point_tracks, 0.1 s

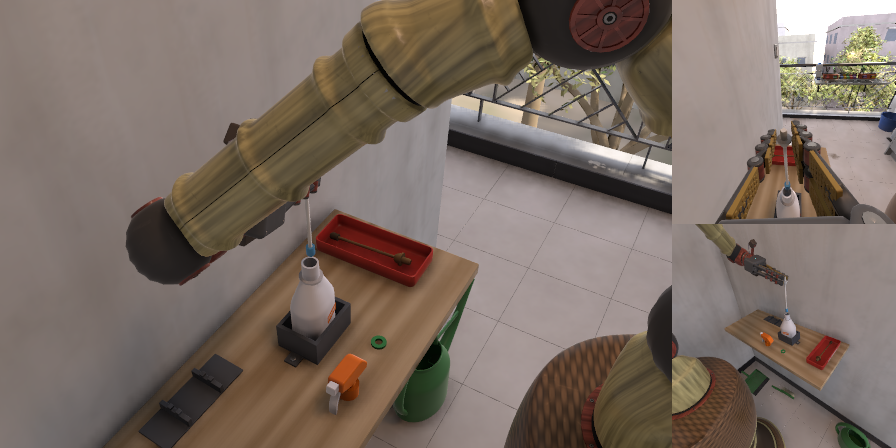R -48 -72 858, 39 -32 86, 91 25 -32, 24. Base. Camera 1715, -2 -76 -65
0: (252.7, 194.0, 0.754)
1: (283.7, 164.7, 0.865)
2: (313.4, 172.1, 0.851)
base: (0.000, 0.000, 0.000)

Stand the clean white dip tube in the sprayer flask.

0: (253.0, 197.1, 0.758)
1: (284.8, 167.9, 0.868)
2: (312.3, 174.8, 0.855)
